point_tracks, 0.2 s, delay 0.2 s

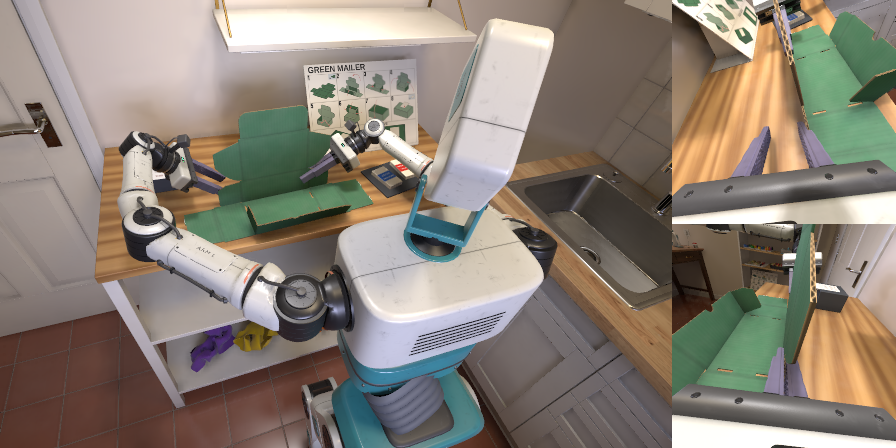R -99 -143 1141, -84 54 2, -42 -67 61, 2. L -331 -113 1085, 53 25 81, 39 78 -49, 50. Base. Camera 767, 9 -70 -71
0: (335.8, 155.0, 1.139)
1: (304.2, 178.4, 1.134)
2: (301.6, 174.1, 1.148)
10: (186.4, 168.9, 0.987)
11: (224.3, 193.1, 1.067)
12: (218.6, 175.5, 1.102)
base: (0.000, 0.000, 0.000)

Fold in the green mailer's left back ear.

0: (335.9, 155.6, 1.140)
1: (304.1, 178.7, 1.137)
2: (301.8, 174.8, 1.149)
10: (198.7, 182.1, 0.984)
11: (240.9, 202.5, 1.047)
12: (234.8, 186.9, 1.090)
